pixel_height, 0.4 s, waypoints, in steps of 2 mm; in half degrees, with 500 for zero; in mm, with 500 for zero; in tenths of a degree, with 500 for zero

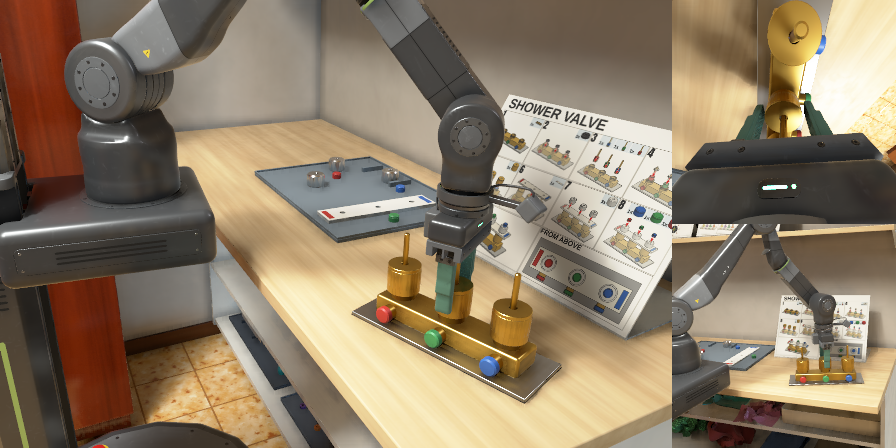R 167 385 692, 0 100 0, -54 0 -84, 56. Base. Camera 1258, 1 38 92, 100 -2 0

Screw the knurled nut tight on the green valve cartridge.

R452292437500500500483 B500500500
